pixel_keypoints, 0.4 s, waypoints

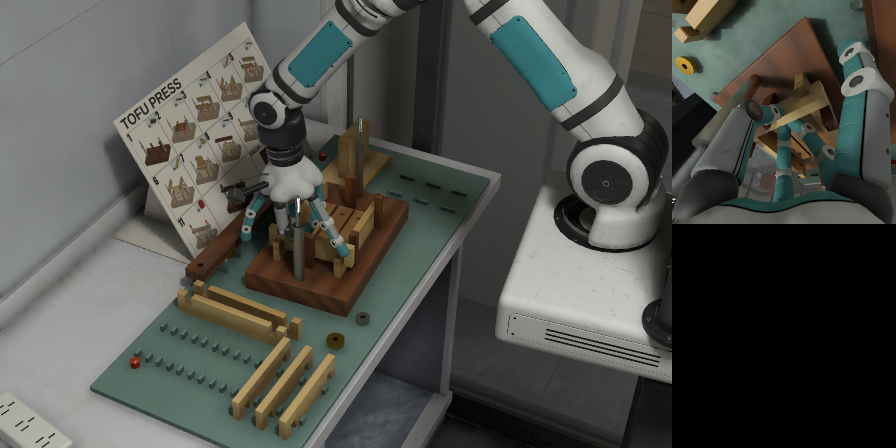R -61 15 1762, 13 82 56, 40 -56 72, 7, tips 0 -13 146, 89 -29 145, 7 9 146, -6 9 145, -96 -32 143. Base. Camera 1960, 0 -79 -61

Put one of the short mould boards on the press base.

R451429504460522504465512502t500524483i500500500m490477483r509483487l496499497 B500500500
